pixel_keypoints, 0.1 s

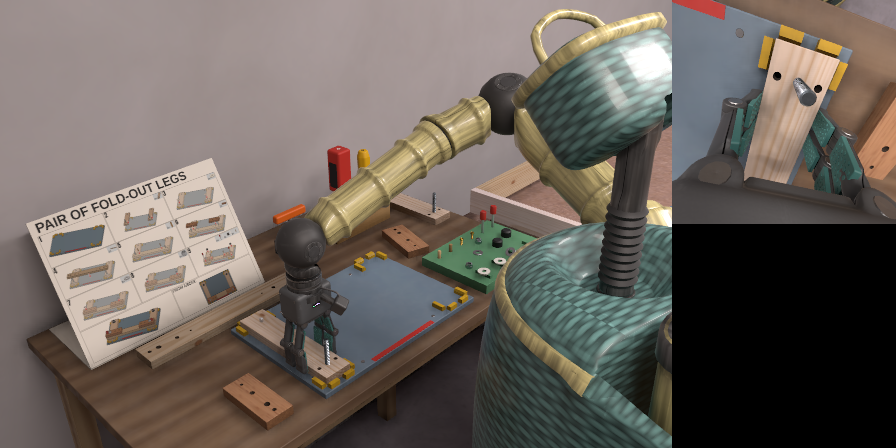R -46 237 1352, 6 89 46, -73 35 -59, 58. Camera 862, -5 -89 -46

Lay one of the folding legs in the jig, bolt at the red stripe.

R469609500493673503455707496
